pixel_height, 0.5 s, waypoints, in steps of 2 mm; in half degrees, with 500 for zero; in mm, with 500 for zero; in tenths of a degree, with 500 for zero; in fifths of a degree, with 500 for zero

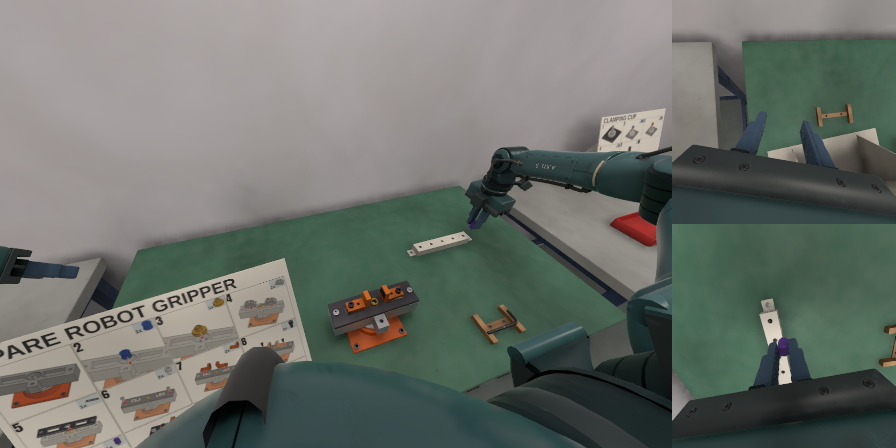R 424 465 505, 1 100 1, 33 1 -94, 15. L -488 322 225, 1 87 49, 100 -1 0, 48. Base. Head -17 43. Camera 1426, 0 68 73, 100 0 0

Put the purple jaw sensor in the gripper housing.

R486224511499432499485 B500500500
